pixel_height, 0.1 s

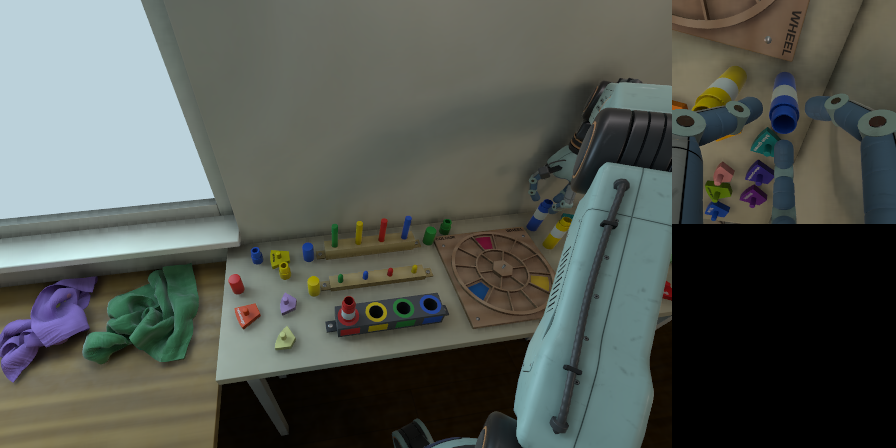R 527 561 587, 0 100 -1, 12 1 99, 40, tips 0 -28 146, 24 14 146, -24 14 147. Base. Camera 661, 0 74 67, 100 0 0

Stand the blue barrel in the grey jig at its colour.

R546204086501501500498t500502500i498499500m502498499 B500500500
